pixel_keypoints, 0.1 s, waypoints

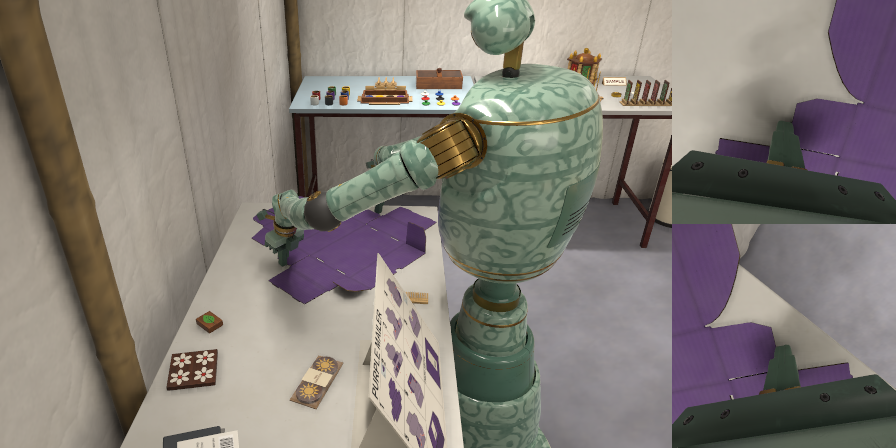R 146 -50 1962, -10 78 62, 71 -38 59, 0. L -159 111 1709, -11 78 62, 71 -37 60, 0. Base. Camera 982, -3 -86 -51

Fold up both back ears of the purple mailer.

R544423489537468489541465489 L451493494451537495446541494 B500500499
